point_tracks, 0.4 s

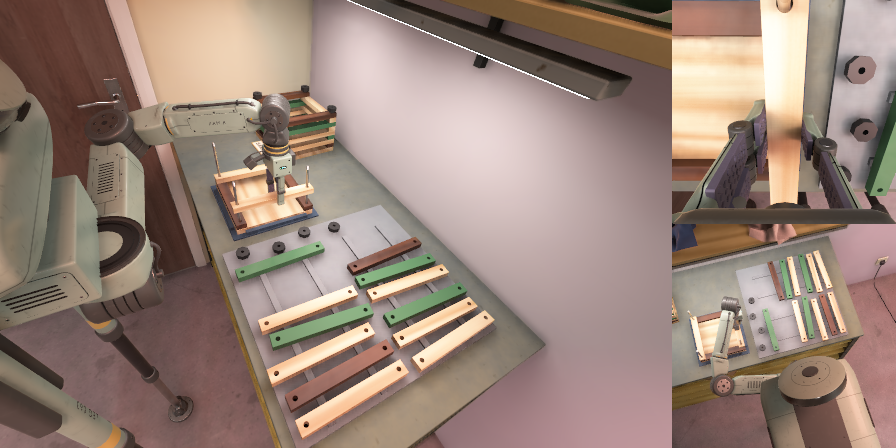R -167 -83 892, -10 72 69, 48 64 -60, 29. Base. Camera 674, 10 -72 -69
0: (275.9, 158.3, 0.810)
1: (274.1, 189.3, 0.907)
2: (280.3, 199.1, 0.878)
base: (0.000, 0.000, 0.000)

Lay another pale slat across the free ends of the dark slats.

0: (276.3, 172.5, 0.840)
1: (275.1, 201.8, 0.934)
2: (280.1, 209.9, 0.911)
